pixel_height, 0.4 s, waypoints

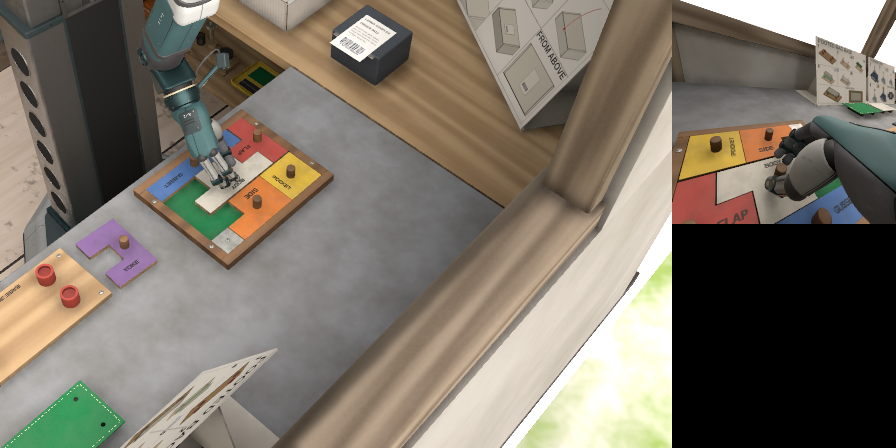R -100 1272 1059, 48 88 -3, 7 -7 -100, 27, tips 15 26 125, 24 67 125, 6 68 125. Base. Camera 1311, 6 80 60, 100 -7 0

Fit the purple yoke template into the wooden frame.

R206166082502519496499t500499499i500500500m500500500 B500500500
